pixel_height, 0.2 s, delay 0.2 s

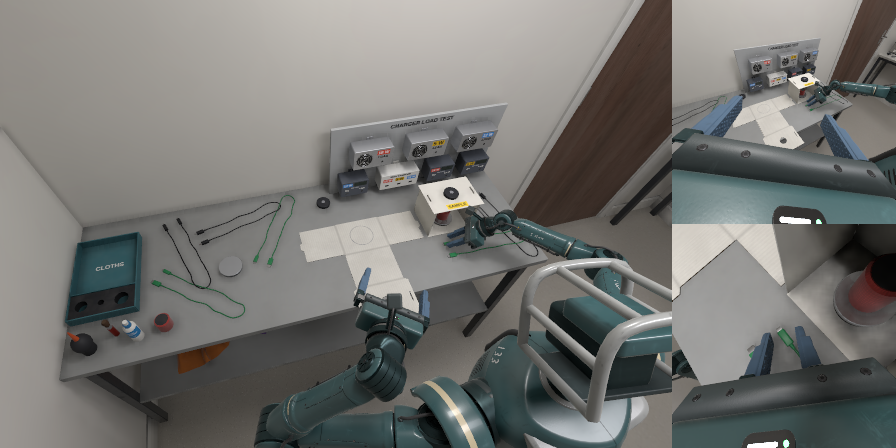R 459 1110 803, -62 77 15, 23 0 97, 32. L 141 665 365, 25 32 91, 94 17 -31, 110. Base. Camera 1139, 3 79 62, 100 -3 0

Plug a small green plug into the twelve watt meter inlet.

R448242013499501500500 L394285474
